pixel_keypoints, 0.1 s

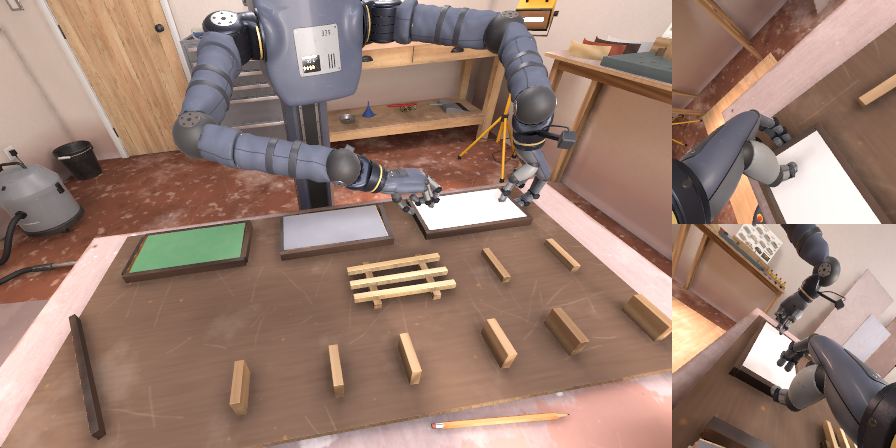R 195 -43 710, 48 64 60, 86 -46 -21, 30, tips 14 24 124, 24 69 125, 6 69 125, -10 40 66, -21 39 60. L 425 -59 740, -36 76 54, -92 -21 -33, 32, tips 15 -24 124, 24 -71 125, 6 -71 125, -10 -40 66, -22 -39 60. Base. Camera 482, -6 -78 -63

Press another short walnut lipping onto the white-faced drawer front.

R564413500573477499590464501t500500500i500500500r500500500l499500500 L708397500665459501679466498t500500500i500502500m500501500r500500500l500500499 B500500500
